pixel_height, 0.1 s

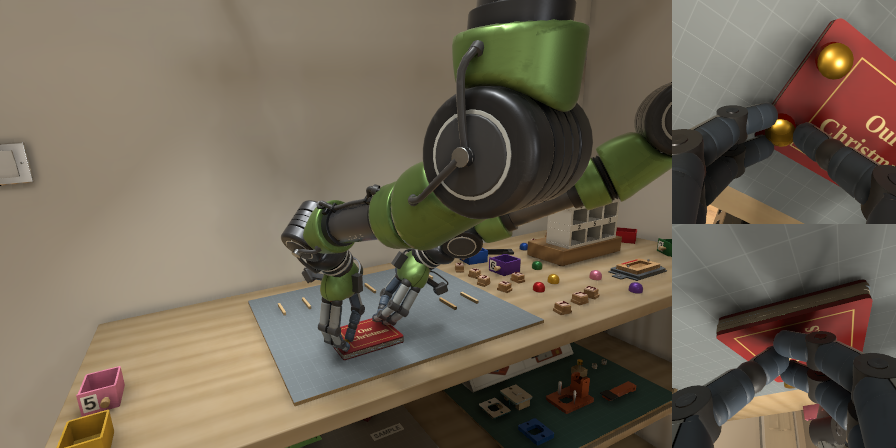R 70 374 705, -60 79 -16, 19 -5 -98, 0, tips 0 -6 144, 12 3 143, -12 4 146. L -8 375 634, -1 100 0, 62 1 79, 10, tips 0 14 145, 12 -13 147, -12 -13 146. Base. Camera 415, -2 24 97, 100 7 0

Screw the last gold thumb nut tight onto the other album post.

R382318036500500499500t500501499i500502502m500500500 L345337039500569499490t500494498i500506498m500504498
